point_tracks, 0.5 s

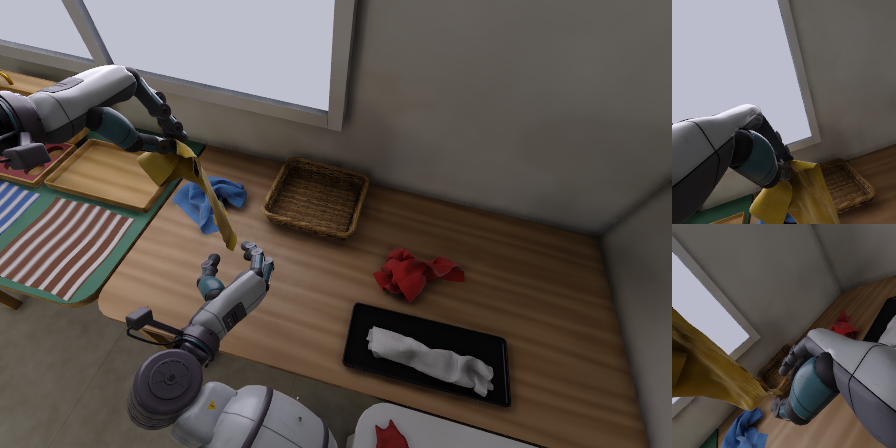R -200 63 629, -36 -49 80, 93 -26 26, 41, tips 21 27 153, 30 89 155, 6 89 155. L -254 -136 508, 35 24 90, -22 96 -17, 0, tips 21 -44 154, 30 -62 155, 6 -64 154. Base. Camera 777, 7 -58 -81
0: (238.4, 297.7, 0.534)
1: (214.2, 260.3, 0.621)
2: (246.4, 251.3, 0.637)
3: (0.021, 0.027, 0.153)
4: (0.030, 0.089, 0.155)
5: (0.006, 0.089, 0.155)
10: (91.2, 87.5, 0.400)
11: (168.6, 141.1, 0.507)
12: (172.6, 129.3, 0.510)
13: (0.021, -0.044, 0.154)
14: (0.030, -0.062, 0.155)
15: (0.006, -0.064, 0.154)
base: (0.000, 0.000, 0.000)

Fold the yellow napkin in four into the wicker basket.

0: (238.7, 297.6, 0.534)
1: (214.4, 260.4, 0.622)
2: (246.5, 251.3, 0.638)
3: (0.022, 0.027, 0.153)
10: (91.1, 87.5, 0.400)
11: (168.6, 141.1, 0.507)
12: (172.5, 129.3, 0.510)
13: (0.023, -0.062, 0.148)
14: (0.029, -0.052, 0.151)
15: (0.007, -0.060, 0.153)
